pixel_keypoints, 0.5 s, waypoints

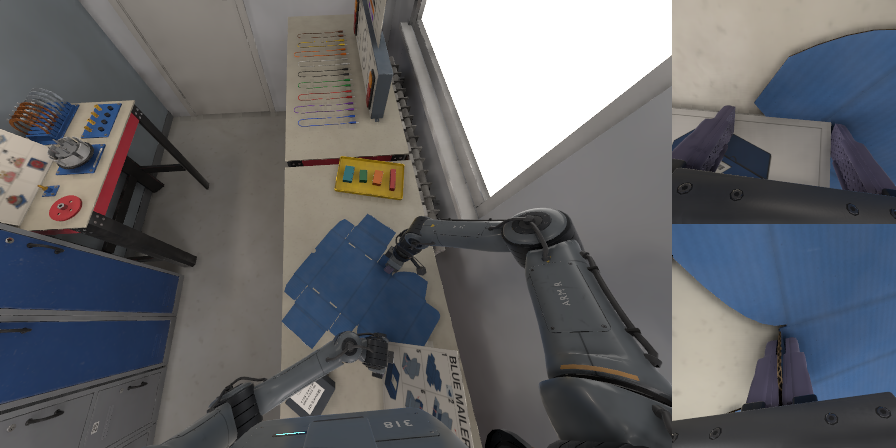R 214 181 905, -18 59 79, -59 58 -56, 7. L 157 456 777, 25 52 82, 22 -85 47, 94. Base. Head -4 67. Camera 924, 0 -39 -92

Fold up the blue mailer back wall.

R564544500552564496551568504 L540701494545677492542729497
